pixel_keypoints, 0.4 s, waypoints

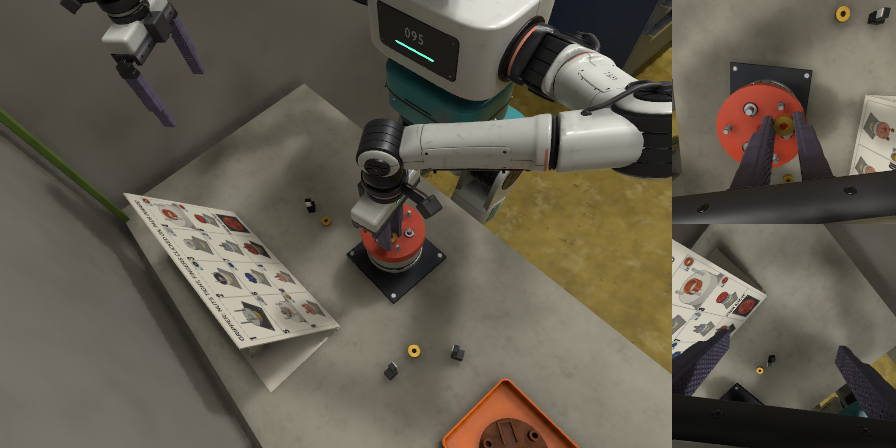R -292 -250 786, 17 49 86, 23 -86 45, 128. L 102 24 774, 16 49 86, -59 74 -31, 23. Base. Camera 866, -16 -49 -86

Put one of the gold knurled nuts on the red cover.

R312222500 L557473499557530502562517494 B500500500
